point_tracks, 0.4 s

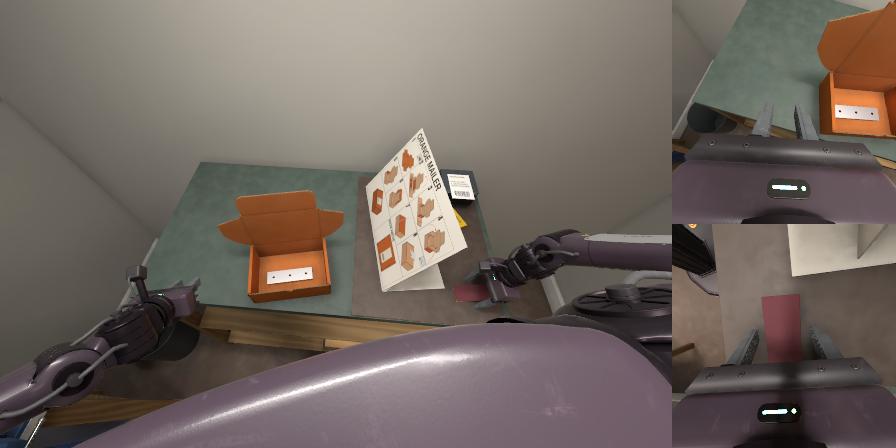R 409 201 776, -28 54 79, -2 -83 56, 74. L -358 145 630, -9 -19 98, 99 -11 7, 30. Base. Head -16 56. Camera 782, 0 -56 -83
0: (504.8, 275.3, 0.681)
1: (477.9, 306.8, 0.750)
2: (467.8, 275.8, 0.803)
10: (158.0, 308.3, 0.513)
11: (197.1, 281.7, 0.632)
12: (175.7, 284.3, 0.628)
base: (0.000, 0.000, 0.000)
head: (-0.278, 0.978)

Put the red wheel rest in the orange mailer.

0: (504.8, 275.3, 0.681)
1: (475.9, 300.5, 0.760)
2: (469.6, 281.4, 0.793)
10: (158.1, 308.1, 0.513)
11: (197.3, 281.6, 0.632)
12: (175.9, 284.1, 0.628)
